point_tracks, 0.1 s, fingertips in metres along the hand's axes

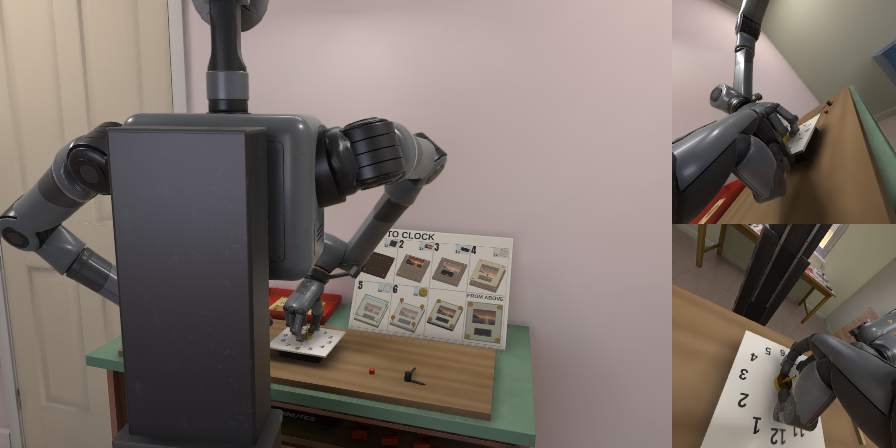R -72 270 1296, 0 98 20, -62 16 -77, 9, tips 15 28 107, 25 62 109, 6 44 65, -13 41 57. L -165 271 1282, 61 76 24, -78 62 3, 0, tips 23 -44 81, 23 -47 124, 6 -44 75, -13 -40 66. Base. Camera 1406, 1 -98 -21
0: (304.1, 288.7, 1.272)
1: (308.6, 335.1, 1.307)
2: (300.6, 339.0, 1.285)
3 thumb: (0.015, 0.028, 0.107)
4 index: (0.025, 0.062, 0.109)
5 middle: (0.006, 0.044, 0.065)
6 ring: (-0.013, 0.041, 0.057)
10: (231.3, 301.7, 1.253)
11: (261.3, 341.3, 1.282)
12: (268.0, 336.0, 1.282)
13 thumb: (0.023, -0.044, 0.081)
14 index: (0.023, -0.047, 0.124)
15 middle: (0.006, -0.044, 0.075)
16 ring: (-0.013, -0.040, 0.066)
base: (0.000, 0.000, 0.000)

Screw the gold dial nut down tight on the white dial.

0: (305.0, 288.7, 1.272)
1: (309.0, 336.2, 1.301)
2: (301.1, 337.5, 1.293)
3 thumb: (0.018, 0.036, 0.104)
4 index: (0.024, 0.053, 0.105)
5 middle: (0.006, 0.045, 0.064)
10: (231.3, 301.6, 1.253)
11: (261.3, 341.2, 1.282)
12: (268.0, 336.0, 1.282)
14 index: (0.023, -0.046, 0.124)
